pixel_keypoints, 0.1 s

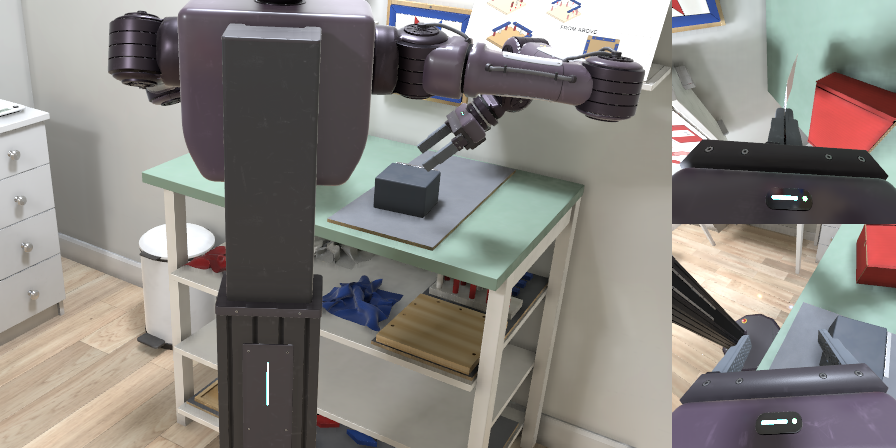R 183 -139 1598, -77 58 27, 0 -42 91, 95. L -37 -296 1908, -8 16 98, -34 92 -18, 0. Base. Camera 730, 4 -91 -42

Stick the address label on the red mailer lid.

R637341500592411500586382500 L487290500482319500484311500 B502487546
